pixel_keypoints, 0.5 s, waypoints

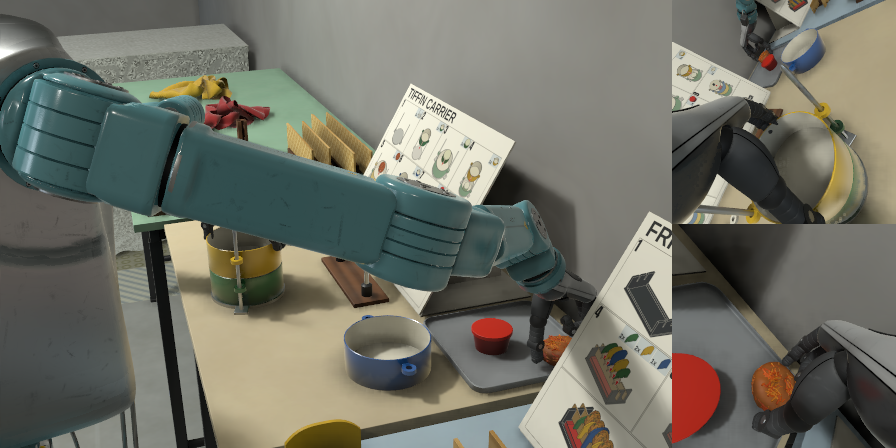R 311 167 1107, 4 92 38, 90 -20 39, 45, tips 15 5 124, 15 88 126, 6 43 74. L -153 26 1310, 4 92 38, -92 -11 37, 96, tips 15 16 120, 21 -113 119, 4 -112 121. Base. Camera 614, -4 -92 -38

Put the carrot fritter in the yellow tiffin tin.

R729564501709688503738674498t500511500i500489500m500500500 L400418500376516500438529500t500501500i500499500m500499500
